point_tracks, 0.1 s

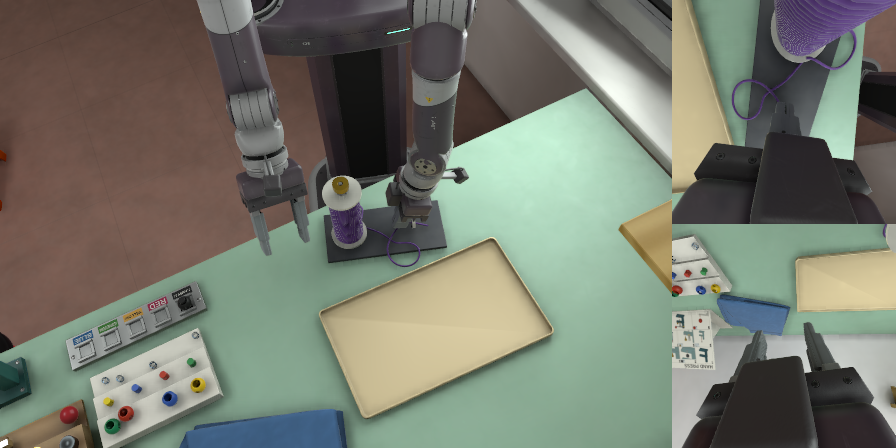R -83 24 970, 17 87 46, 91 -31 26, 55. L 128 -7 1197, -14 51 85, -11 -86 50, 1. Base. Camera 1089, -11 -49 -87
0: (267.3, 170.1, 0.915)
1: (261.7, 245.5, 0.960)
2: (305.1, 230.8, 0.980)
10: (414.4, 185.6, 1.095)
11: (398.5, 215.2, 1.202)
12: (400.2, 224.1, 1.192)
base: (0.000, 0.000, 0.000)

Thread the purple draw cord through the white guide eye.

0: (267.4, 170.2, 0.915)
1: (261.7, 245.6, 0.960)
2: (305.0, 230.9, 0.980)
10: (416.7, 186.7, 1.099)
11: (400.6, 215.8, 1.206)
12: (402.5, 225.5, 1.195)
